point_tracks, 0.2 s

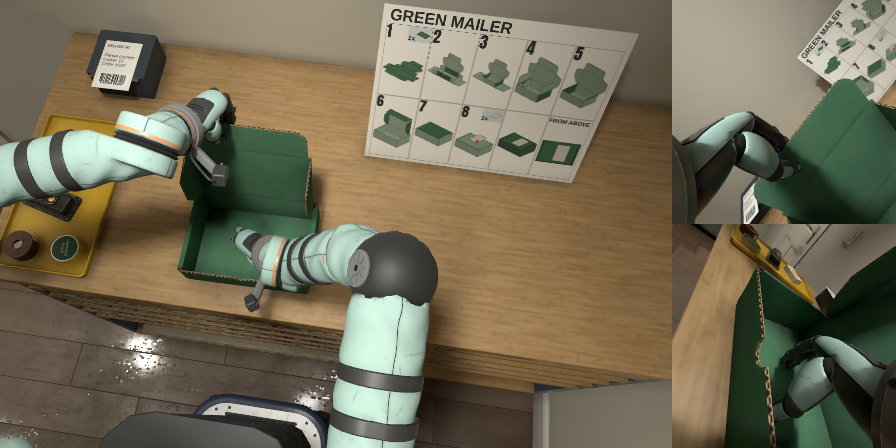R -154 61 974, -2 34 94, -68 -70 24, 59, tips 13 3 104, 18 74 105, 4 74 105. L -168 -145 785, 5 19 98, -30 94 -16, 11, tips 13 -26 105, 17 -48 106, 3 -51 105. Base. Camera 950, 0 -35 -94
0: (243.6, 235.0, 0.862)
1: (266.7, 270.3, 0.965)
2: (240.0, 240.6, 0.984)
3: (0.013, 0.003, 0.104)
4: (0.018, 0.074, 0.105)
5: (0.004, 0.074, 0.105)
10: (200.0, 93.5, 0.667)
11: (220.6, 137.2, 0.782)
12: (227.6, 118.4, 0.788)
13: (0.013, -0.026, 0.105)
14: (0.017, -0.048, 0.106)
15: (0.003, -0.051, 0.105)
base: (0.000, 0.000, 0.000)

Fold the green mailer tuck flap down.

0: (245.9, 237.0, 0.872)
1: (268.2, 271.8, 0.975)
2: (242.2, 242.7, 0.994)
3: (0.013, 0.005, 0.105)
4: (0.018, 0.075, 0.105)
5: (0.003, 0.075, 0.106)
10: (200.5, 92.7, 0.669)
11: (222.0, 133.7, 0.785)
12: (226.8, 120.7, 0.788)
13: (0.013, -0.031, 0.105)
14: (0.017, -0.041, 0.106)
15: (0.003, -0.046, 0.105)
